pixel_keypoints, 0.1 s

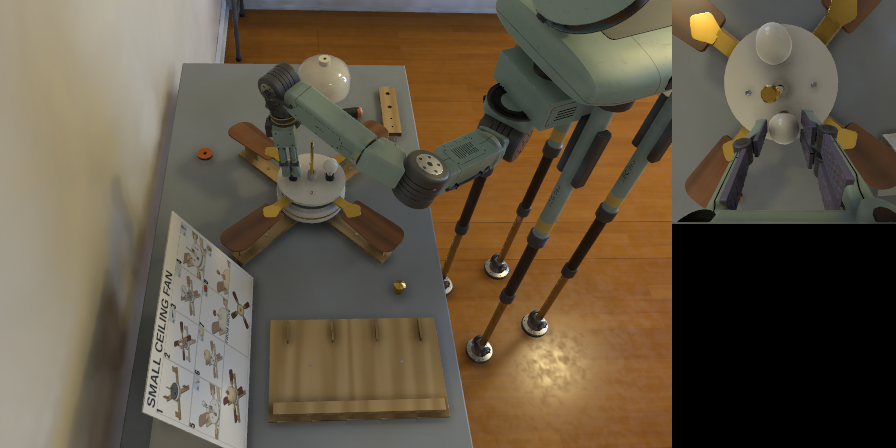R -106 -150 1501, 6 60 80, -8 80 -60, 42. Base. Camera 2042, 5 -61 -79

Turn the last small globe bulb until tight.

R450354500457391502454423499 B500500500
